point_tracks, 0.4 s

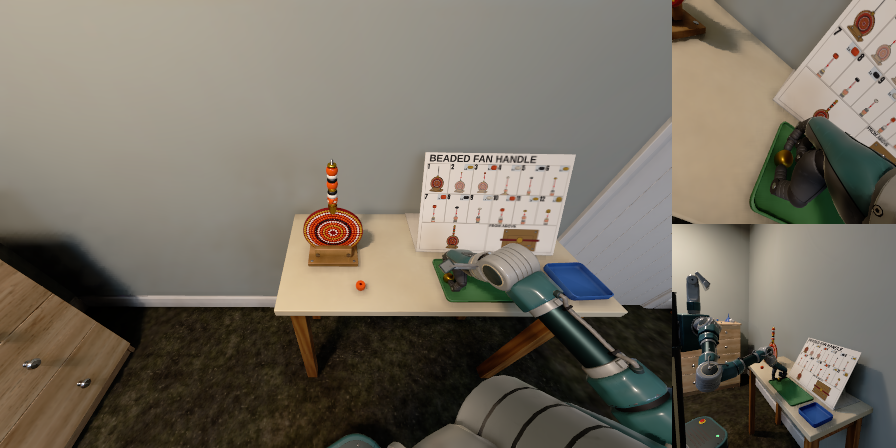R 316 155 642, 1 74 67, 3 -67 74, 12, tips 18 28 107, 18 66 108, 7 45 63, -10 43 56, -22 42 51. Base. Head -25 42. Camera 554, 0 -74 -67
0: (463.0, 250.0, 0.562)
1: (449.2, 283.1, 0.630)
2: (445.4, 273.5, 0.654)
3: (0.018, 0.028, 0.107)
4: (0.018, 0.066, 0.108)
5: (0.007, 0.045, 0.063)
6: (-0.010, 0.043, 0.056)
7: (-0.022, 0.042, 0.051)
base: (0.000, 0.000, 0.000)
head: (-0.437, 0.732)

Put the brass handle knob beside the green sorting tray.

0: (463.4, 237.6, 0.540)
1: (448.2, 274.4, 0.606)
2: (443.6, 262.8, 0.635)
3: (0.017, 0.024, 0.107)
4: (0.017, 0.070, 0.108)
5: (0.007, 0.044, 0.067)
6: (-0.010, 0.041, 0.058)
7: (-0.022, 0.041, 0.053)
head: (-0.435, 0.733)
